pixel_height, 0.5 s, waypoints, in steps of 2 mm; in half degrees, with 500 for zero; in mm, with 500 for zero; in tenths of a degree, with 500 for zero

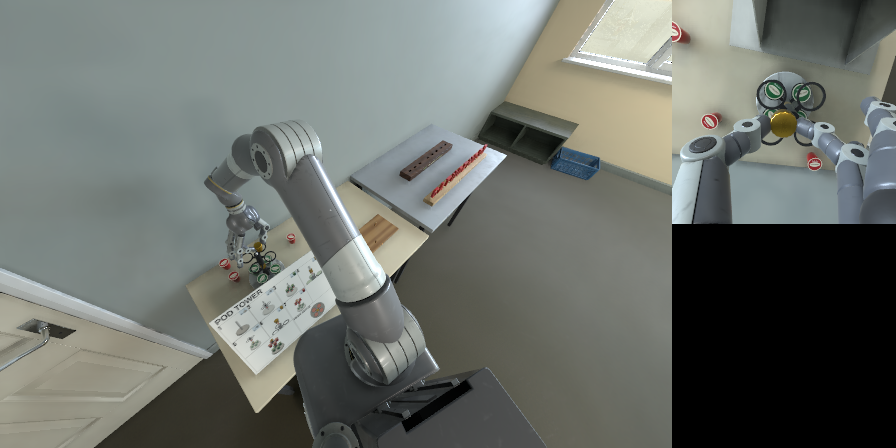R -310 735 483, 13 98 -16, -65 -4 -76, 25, tips 0 -26 175, 30 95 176, 0 22 177, -30 94 176. Base. Camera 1819, 0 78 62, 100 0 0

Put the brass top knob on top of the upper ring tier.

R252246539500490500486t500510497i500500500m500485494r500500500 B500500500
